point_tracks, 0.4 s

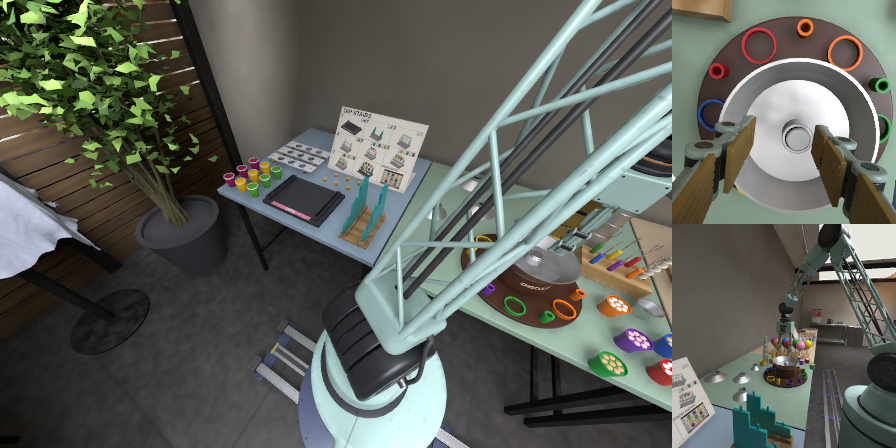R 634 42 643, 0 68 73, -60 59 -54, 62. Base. Camera 1443, 0 -68 -73
0: (595.5, 206.8, 0.556)
1: (561.1, 229.3, 0.666)
2: (559.2, 247.5, 0.621)
base: (0.000, 0.000, 0.000)

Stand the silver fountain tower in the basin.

0: (643.2, 176.7, 0.529)
1: (599.3, 206.1, 0.637)
2: (599.7, 221.7, 0.596)
